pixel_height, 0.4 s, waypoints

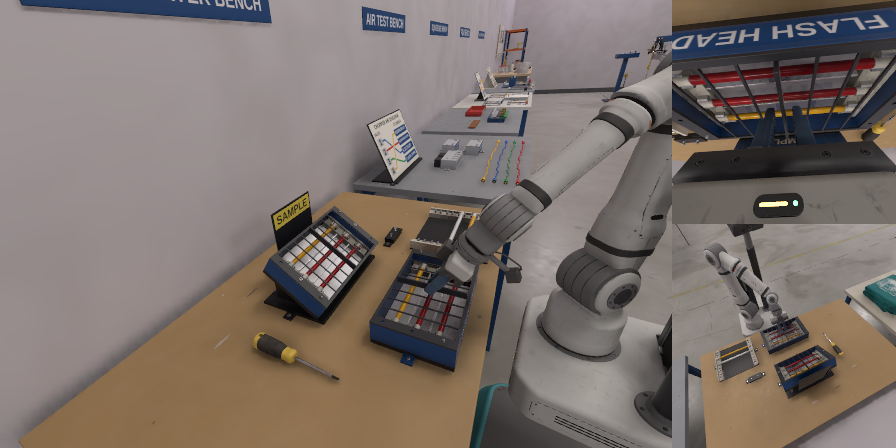R 179 462 562, -47 85 26, -49 0 -87, 22. Base. Camera 532, -4 46 89, 100 8 0

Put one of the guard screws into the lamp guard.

R427260114502489491500 B500500500
